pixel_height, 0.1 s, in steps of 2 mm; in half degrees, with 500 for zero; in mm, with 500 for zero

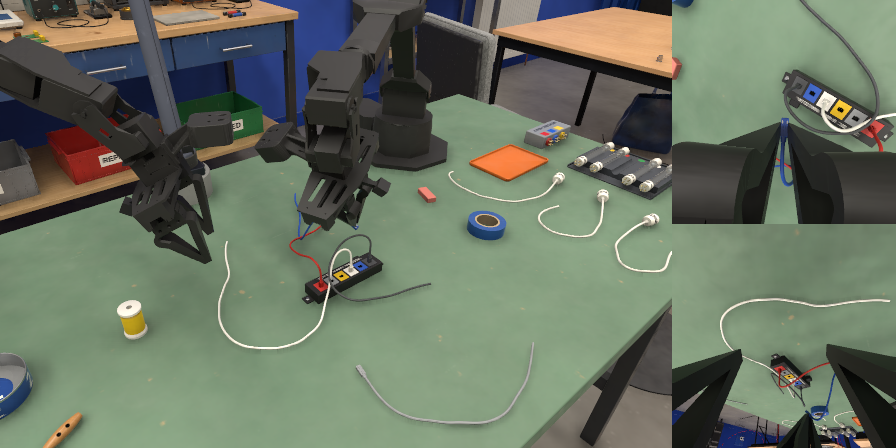R -161 367 506, 45 89 4, -17 4 98, 66. L 26 375 571, 14 93 35, -44 37 -81, 5. Camera 1268, 1 56 83, 100 -1 0

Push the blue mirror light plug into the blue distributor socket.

R214239449500500500500 L356221445513510531495
